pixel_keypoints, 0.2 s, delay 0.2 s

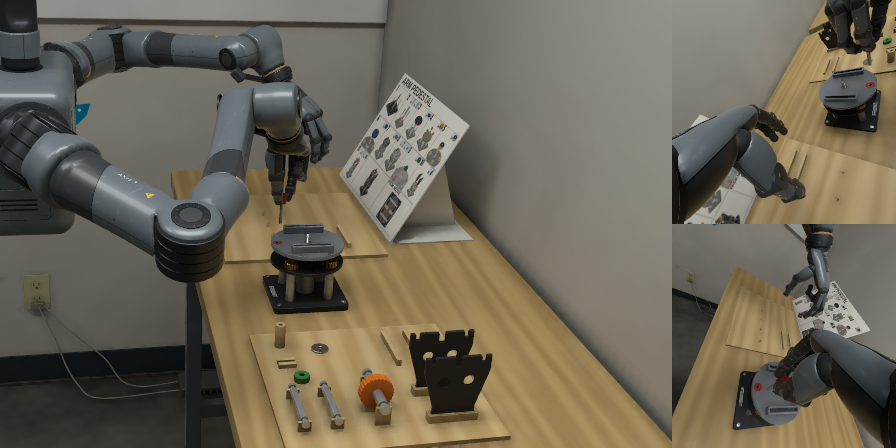R -99 -54 1784, -7 92 38, 23 -36 90, 5, tips 17 35 123, 24 55 125, 6 58 124, -14 43 57. L -80 -148 2010, -7 92 39, -90 -23 38, 75, tips 17 -1 123, 28 -92 125, 6 -92 124, -13 -40 67. Base. Camera 1723, 6 -92 -39

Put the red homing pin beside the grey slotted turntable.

R446382514440478516444472513t502514496i499492497m500493497r500500500 L463303500438381500482396499t500500500i500500500m500500500r500500500 B500500500
